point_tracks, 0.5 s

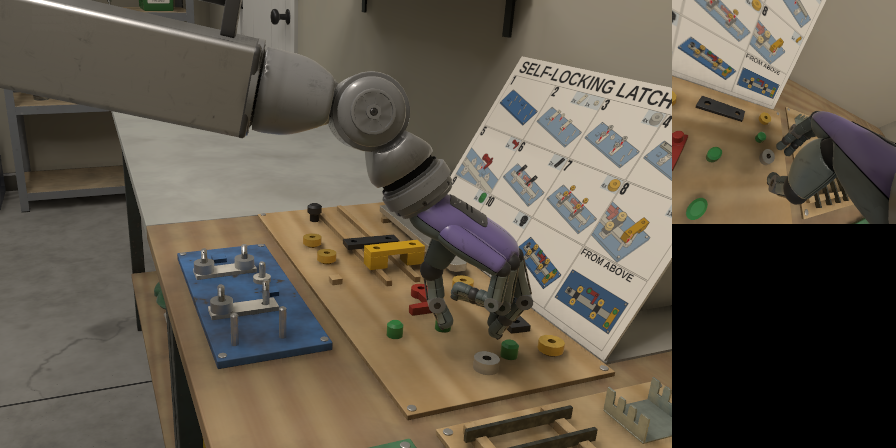R 133 93 668, -3 94 35, 99 9 -15, 33, tips 15 23 122, 23 71 123, 7 72 123, -9 32 79, -18 32 70. Base. Camera 376, 3 -94 -35
0: (483.3, 201.8, 0.626)
1: (443.2, 314.2, 0.672)
2: (498.1, 320.0, 0.664)
3: (0.015, 0.023, 0.122)
4: (0.023, 0.071, 0.123)
5: (0.007, 0.072, 0.123)
6: (-0.009, 0.032, 0.079)
7: (-0.018, 0.032, 0.070)
base: (0.000, 0.000, 0.000)

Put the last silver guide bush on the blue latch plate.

0: (497.1, 225.6, 0.637)
1: (456.9, 334.7, 0.683)
2: (511.0, 340.5, 0.675)
6: (-0.009, 0.031, 0.078)
